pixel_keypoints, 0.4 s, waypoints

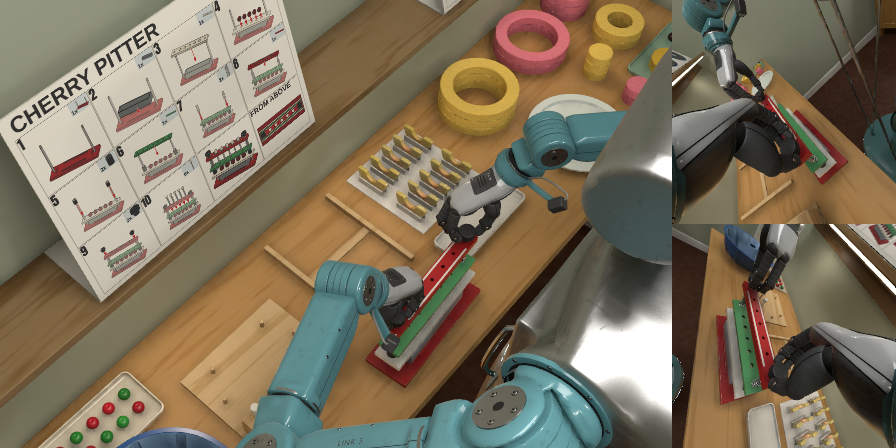R 219 12 1464, 0 58 81, -99 11 -7, 22, tips 15 28 124, 24 65 125, 6 65 125. L 95 143 1370, -1 58 82, -68 59 -43, 22, tips 16 -27 124, 24 -64 125, 6 -64 125. Base. Camera 1383, 0 -58 -82

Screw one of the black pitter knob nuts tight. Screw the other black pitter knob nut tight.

R639443500636516495622502505t503518495i499493498m500490496 L564575500550634507568636493t501483495i499509497m500507497 B500500500
